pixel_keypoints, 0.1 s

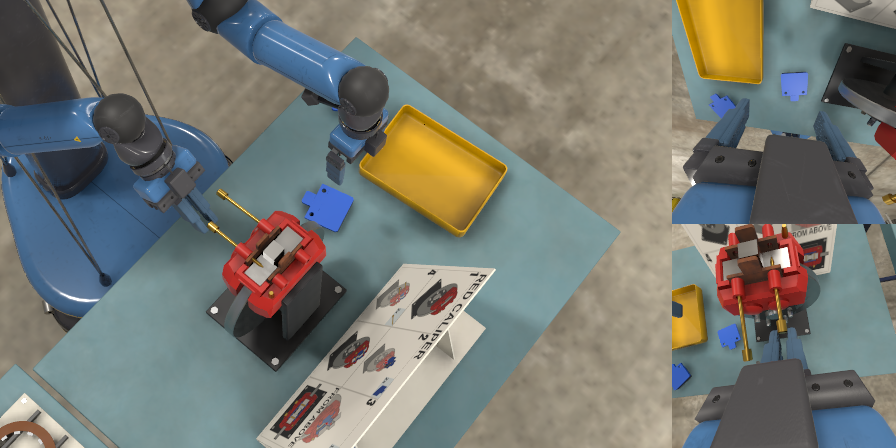R -213 -6 1556, 48 67 57, -63 71 -30, 12. L 32 -117 1652, -4 36 93, -64 71 -30, 94. Base. Camera 1716, 4 -36 -93

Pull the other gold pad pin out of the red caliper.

R315405508363477504355490507 L521346499496429499537360499
